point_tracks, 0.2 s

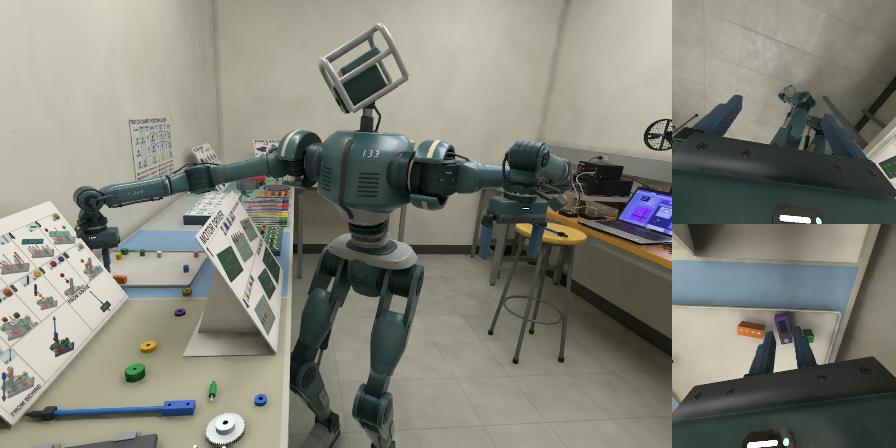R -668 132 1036, -4 96 29, -93 7 -35, 25. L 379 62 804, -5 95 29, -98 1 -21, 110. Base. Camera 500, 5 -96 -29
0: (92.8, 229.3, 1.001)
1: (108.3, 268.8, 1.044)
2: (89.9, 270.6, 1.028)
10: (518.2, 198.1, 0.769)
11: (480.9, 252.1, 0.791)
12: (533.0, 250.6, 0.818)
base: (0.000, 0.000, 0.000)

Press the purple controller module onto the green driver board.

0: (93.7, 234.1, 1.005)
1: (108.7, 273.3, 1.047)
2: (90.4, 275.0, 1.031)
